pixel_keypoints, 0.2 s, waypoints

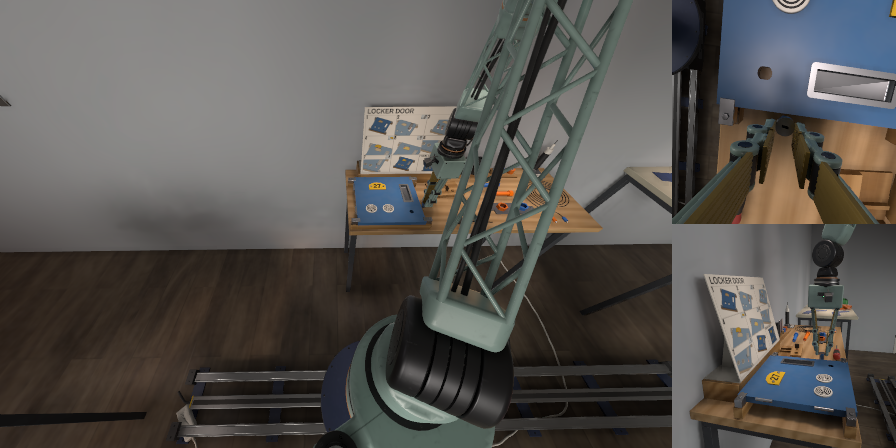R 405 -106 980, 0 63 78, -2 -78 63, 23. Base. Camera 774, 0 -64 -77

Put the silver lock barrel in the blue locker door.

R601426476591464481590456474 B500499500
